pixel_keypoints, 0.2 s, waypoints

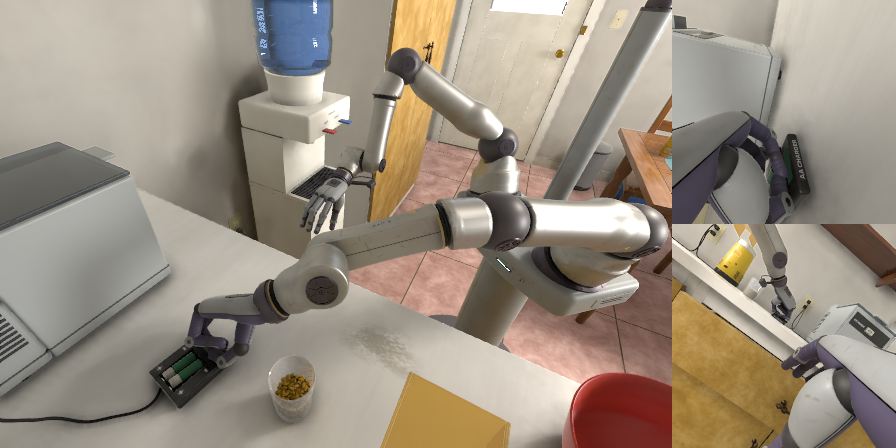R -37 9 932, -28 95 16, -40 3 -92, 106, tips 17 -12 136, 28 115 137, 6 116 138, -18 116 134. L -211 223 514, -43 90 3, 86 42 -29, 0, tips 16 -44 111, 23 -52 111, 6 -32 82, -11 -28 73. Camera 700, 3 -79 -61

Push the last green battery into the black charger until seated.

R498445500t500500500i500501500m500500500r500500500 L398608500370711497361701496t504484489i499512490m500500497r500500498
